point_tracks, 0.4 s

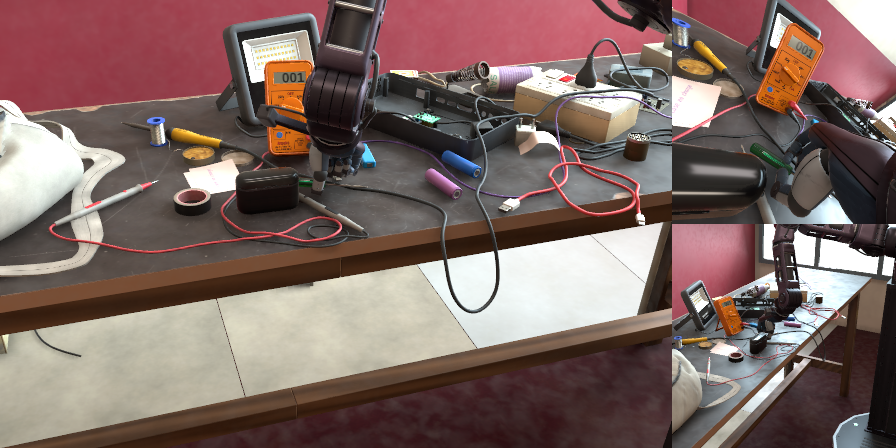R -22 -46 1009, -17 83 52, 21 -49 85, 0, tips 15 31 89, 15 49 91, 5 37 55, -8 34 49, -18 34 45. Camera 487, 2 -86 -52
0: (333.6, 108.2, 0.946)
1: (316.9, 192.5, 1.000)
2: (320.3, 185.8, 1.017)
3: (0.015, 0.031, 0.089)
4: (0.015, 0.049, 0.091)
5: (0.005, 0.037, 0.055)
6: (-0.008, 0.034, 0.049)
7: (-0.018, 0.034, 0.045)

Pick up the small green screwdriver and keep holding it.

0: (334.0, 83.9, 0.929)
1: (317.0, 170.9, 0.983)
2: (320.4, 164.5, 1.000)
3: (0.018, 0.050, 0.077)
4: (0.020, 0.030, 0.077)
5: (0.005, 0.038, 0.053)
6: (-0.008, 0.034, 0.048)
7: (-0.018, 0.035, 0.043)
